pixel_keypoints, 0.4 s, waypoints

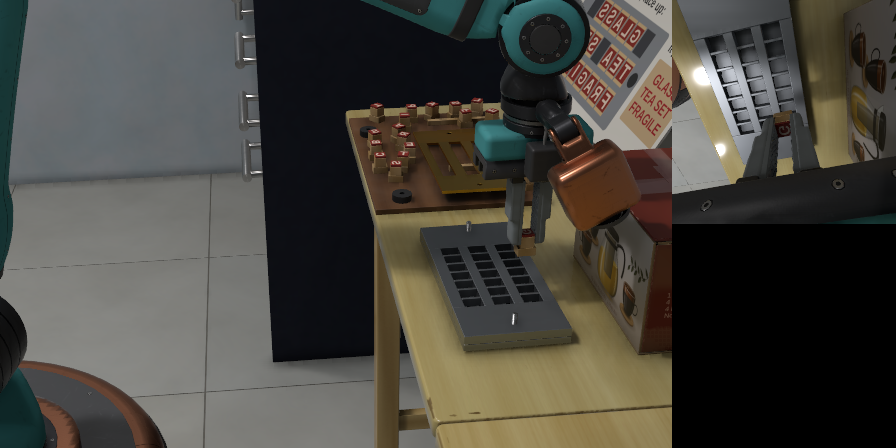R 202 7 1106, 2 89 46, 99 -8 12, 14. Camera 606, -2 -89 -46

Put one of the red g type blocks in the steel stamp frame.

R699376500681532501700530499
